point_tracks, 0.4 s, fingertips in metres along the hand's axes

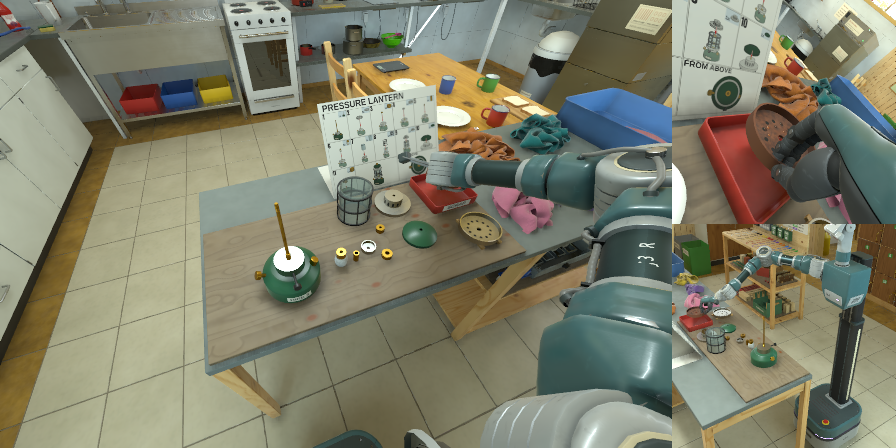R 314 -126 809, 17 45 88, 50 -81 31, 0, tips 15 41 123, 22 52 124, 6 52 125, -10 43 56, -22 42 51. Base. Head -20 48. Camera 628, 0 -67 -74
0: (446.9, 154.8, 0.704)
1: (437.7, 183.9, 0.806)
2: (440.2, 178.9, 0.812)
3 thumb: (0.015, 0.041, 0.123)
4 index: (0.022, 0.052, 0.124)
5 middle: (0.006, 0.052, 0.125)
6 ring: (-0.010, 0.043, 0.056)
7 little: (-0.022, 0.042, 0.051)
base: (0.000, 0.000, 0.000)
head: (-0.348, 0.836)

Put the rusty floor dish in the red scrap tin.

0: (448.5, 158.5, 0.725)
1: (439.3, 186.1, 0.828)
2: (441.8, 181.2, 0.835)
3 thumb: (0.023, 0.087, 0.090)
4 index: (0.017, 0.027, 0.109)
5 middle: (0.004, 0.026, 0.106)
6 ring: (-0.010, 0.043, 0.055)
